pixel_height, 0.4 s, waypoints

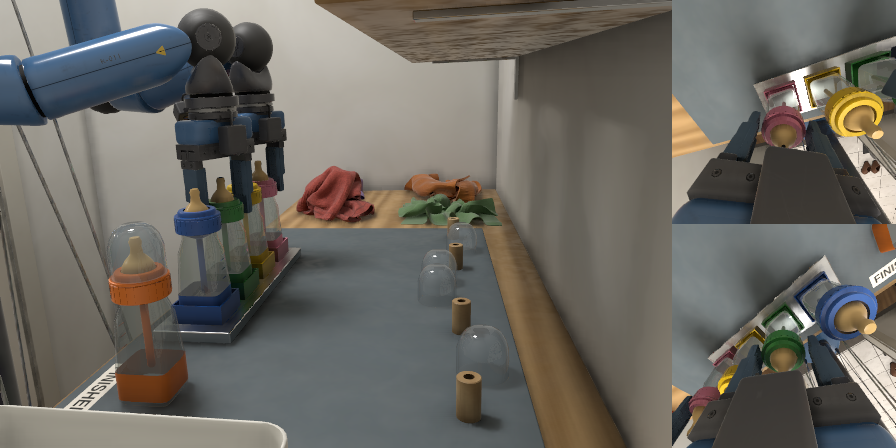R -165 159 762, 0 100 0, -63 0 -78, 65. L -134 160 928, 0 100 0, -63 0 -78, 65. Base. Camera 306, -1 24 97, 100 5 0

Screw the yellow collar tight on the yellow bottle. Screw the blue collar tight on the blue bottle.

R220196163500500500499 L258176163500501500499 B501500500
